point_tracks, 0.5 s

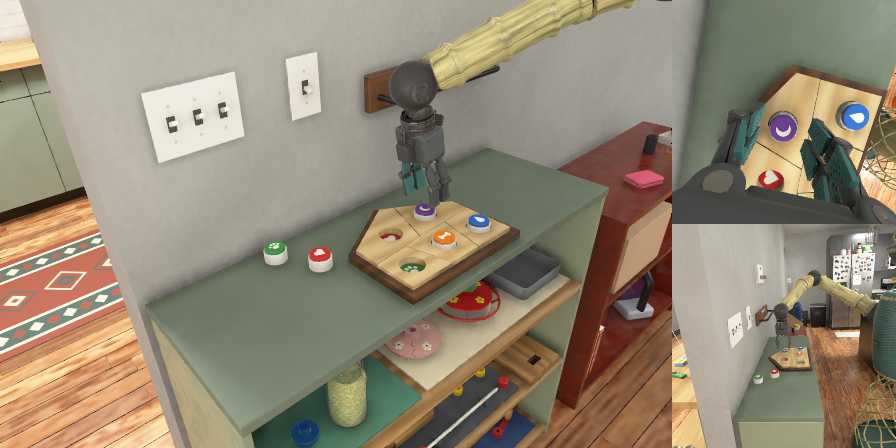R 185 -69 1052, 20 77 60, 59 39 -70, 58. Base. Camera 582, -5 -85 -52
0: (418.9, 138.6, 0.979)
1: (411.7, 182.9, 1.079)
2: (439.1, 196.0, 1.024)
base: (0.000, 0.000, 0.000)

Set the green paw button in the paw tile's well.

0: (373.0, 138.5, 0.941)
1: (373.0, 186.6, 1.037)
2: (379.1, 205.3, 0.970)
